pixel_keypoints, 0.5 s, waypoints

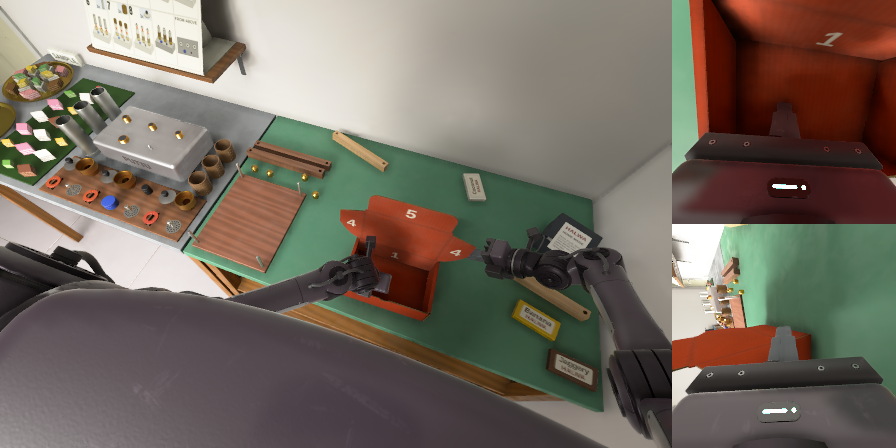R 332 74 805, -65 -11 75, 58 56 58, 0. L 102 161 859, 23 25 94, 94 21 -28, 0. Base. Camera 840, 0 -51 -86

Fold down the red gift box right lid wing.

R661589447614560462618568467 L528583510538590507530586510 B500500500
